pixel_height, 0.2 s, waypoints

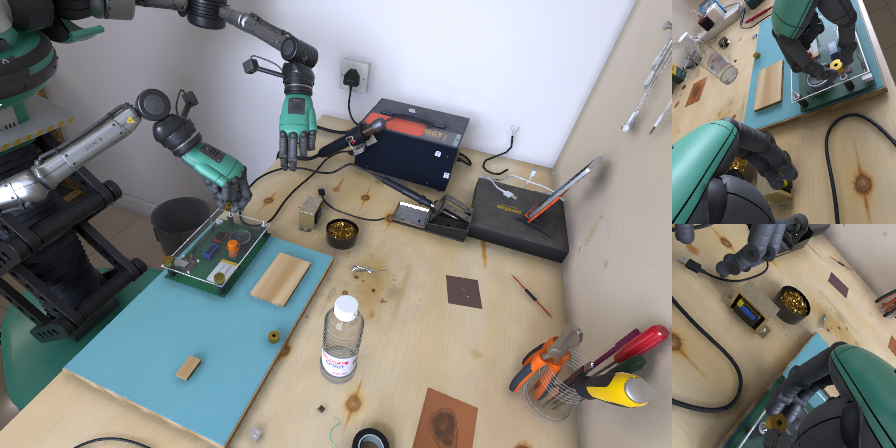R -176 481 621, 0 100 -1, 99 0 -11, 10, tips 15 33 124, 24 56 125, 6 59 125, -11 42 58, -22 41 53. L -68 453 754, 0 100 0, -3 0 100, 28, tips 15 -25 125, 24 -68 125, 6 -69 126, -10 -40 66, -21 -39 60. Base. Camera 558, 5 64 77, 100 -7 0

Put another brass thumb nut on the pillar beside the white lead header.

R228203075500500500490t501506499i499496499m500498499r500500500l500500500 L289159105500500500501t500500500i500500501r500500500l500500500
